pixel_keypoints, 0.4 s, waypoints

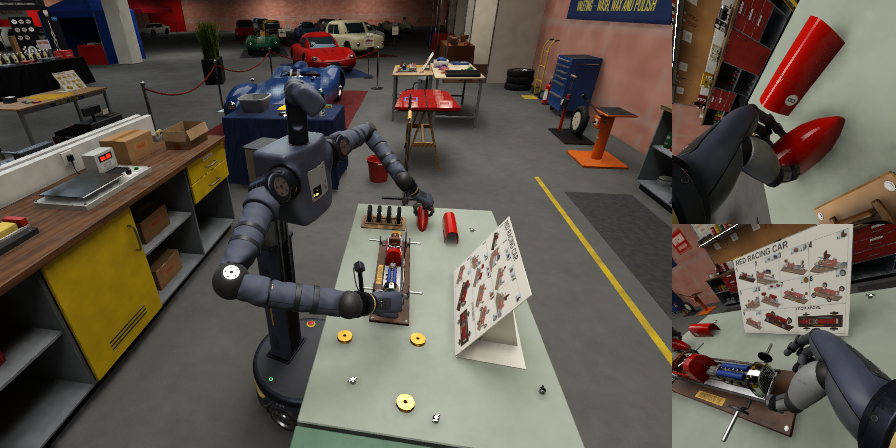R 170 223 1160, 17 10 98, 98 5 -17, 46, tips 15 5 124, 15 88 125, 6 43 74, -10 40 66, -21 39 59. L 416 -46 1770, 10 65 75, -98 -9 20, 29, tips 15 -15 124, 15 -74 125, 6 -44 67, -9 -40 59, -21 -40 54. Base. Camera 892, -3 -87 -49

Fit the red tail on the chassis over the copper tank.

R552611500544604499562607501t500500500i500501500m500500500r500500500l500500500 L590450471584477473591480473t501481497i502519496m500500496r500499498l500499498 B500500500
